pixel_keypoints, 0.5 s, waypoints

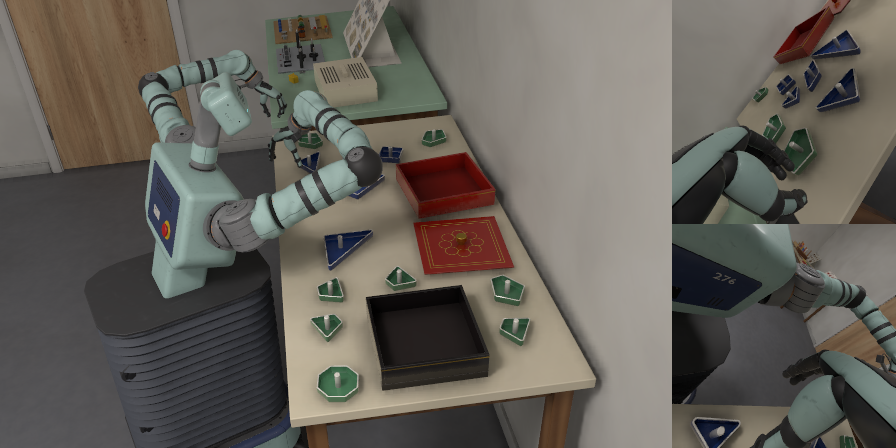R -139 -175 1909, 7 82 57, -84 -25 48, 81, tips 13 -8 104, 18 86 105, 3 87 105. L -208 -368 2319, 7 82 57, -99 0 12, 22, tips 13 -22 104, 18 -57 105, 4 -56 105. Base. Camera 1924, -7 -82 -57

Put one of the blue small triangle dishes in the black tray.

R447383522460442528445435516t500525500i500476500m500476500 L433285500430335500446335500t500500500i500500500m500500500
